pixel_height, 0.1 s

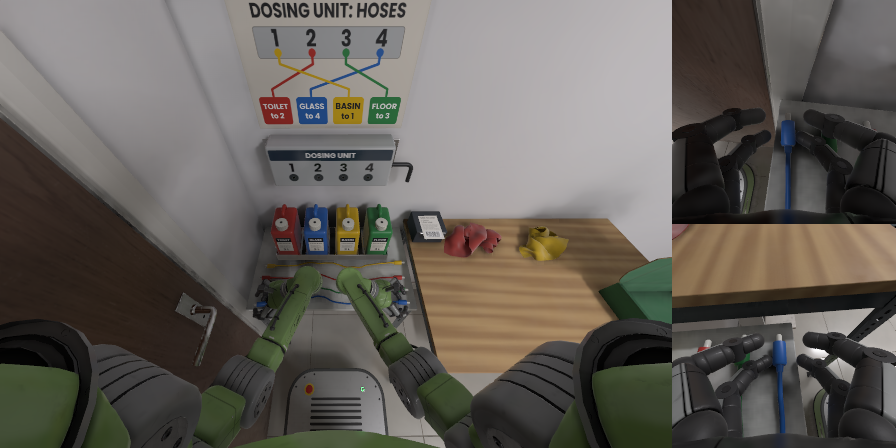R 241 811 277, 80 60 -5, -6 0 -100, 37, tips 18 -27 131, 18 27 131, -18 23 147, -18 -23 146. L -277 812 270, -76 64 -7, -10 0 100, 37, tips 18 26 131, 18 -26 131, -18 -23 147, -18 22 146. Base. Head 0 52. Camera 838, 0 79 62, 100 0 0

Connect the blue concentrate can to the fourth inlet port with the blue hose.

R402301027499500500499t500500500i500499500m500499499r500499500 L258303027499500500500t500499500i500500500m500500500r500502501 B500500500 E500500
